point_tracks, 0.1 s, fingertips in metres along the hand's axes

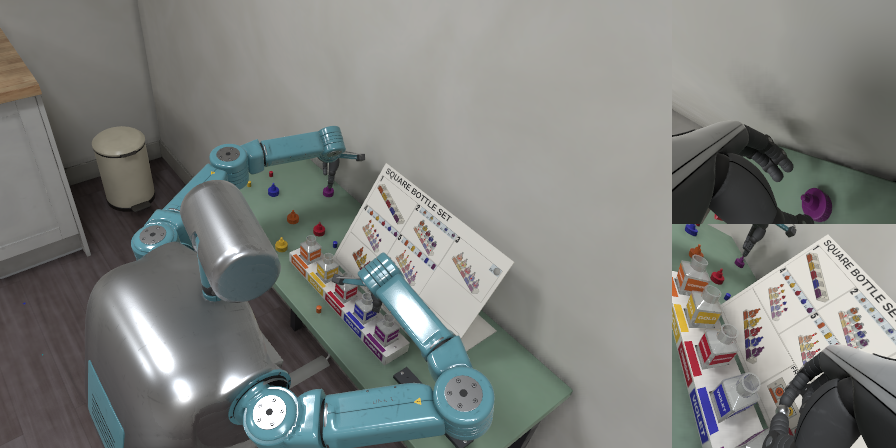R 101 178 1275, -6 75 66, 41 -58 70, 2, tips 18 34 106, 19 58 108, 7 45 64. L -20 -141 1713, -6 75 66, 10 66 -75, 47, tips 15 -16 124, 23 -78 125, 6 -78 125. Base. Camera 1092, 6 -75 -66
0: (386.7, 264.8, 1.196)
1: (378.4, 305.7, 1.267)
2: (381.9, 298.9, 1.283)
3 thumb: (0.018, 0.034, 0.106)
4 index: (0.019, 0.058, 0.108)
5 middle: (0.007, 0.045, 0.064)
10: (330.5, 142.9, 1.634)
11: (329.3, 183.2, 1.688)
12: (327.2, 169.9, 1.738)
13 thumb: (0.015, -0.016, 0.124)
14 index: (0.023, -0.078, 0.125)
15 middle: (0.006, -0.078, 0.125)
base: (0.000, 0.000, 0.000)

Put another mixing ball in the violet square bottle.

0: (376.6, 257.0, 1.222)
1: (369.2, 296.9, 1.295)
2: (372.4, 291.0, 1.309)
3 thumb: (0.018, 0.035, 0.105)
4 index: (0.019, 0.054, 0.106)
5 middle: (0.007, 0.044, 0.065)
10: (330.4, 142.9, 1.634)
11: (329.3, 183.2, 1.688)
12: (327.2, 169.9, 1.738)
13 thumb: (0.015, -0.015, 0.124)
15 middle: (0.006, -0.077, 0.125)
